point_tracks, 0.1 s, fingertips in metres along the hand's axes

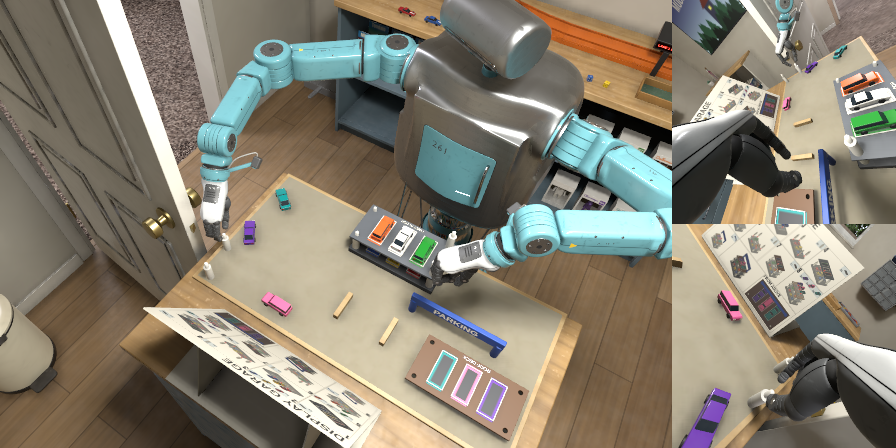R -271 17 1175, -2 59 80, -21 78 -58, 10, tips 16 29 124, 15 65 125, 7 43 74. L 226 114 990, -2 60 80, 100 1 2, 11, tips 15 -29 124, 15 -65 126, 7 -43 74. Base. Camera 1910, 2 -59 -81
0: (212.0, 197.9, 1.079)
1: (223.3, 225.0, 1.184)
2: (218.9, 235.0, 1.166)
3 thumb: (0.016, 0.029, 0.124)
4 index: (0.015, 0.065, 0.125)
5 middle: (0.007, 0.043, 0.074)
10: (461.1, 246.7, 0.893)
11: (455.4, 280.1, 0.990)
12: (440.1, 280.0, 0.989)
13 thumb: (0.015, -0.029, 0.124)
14 index: (0.015, -0.065, 0.126)
15 middle: (0.007, -0.043, 0.074)
base: (0.000, 0.000, 0.000)

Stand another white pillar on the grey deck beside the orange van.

0: (213.8, 202.3, 1.093)
1: (224.6, 228.5, 1.198)
2: (220.2, 238.4, 1.181)
5 middle: (0.006, 0.043, 0.073)
10: (461.0, 246.6, 0.893)
11: (455.4, 280.0, 0.990)
12: (440.1, 279.9, 0.989)
13 thumb: (0.015, -0.028, 0.125)
15 middle: (0.007, -0.044, 0.073)
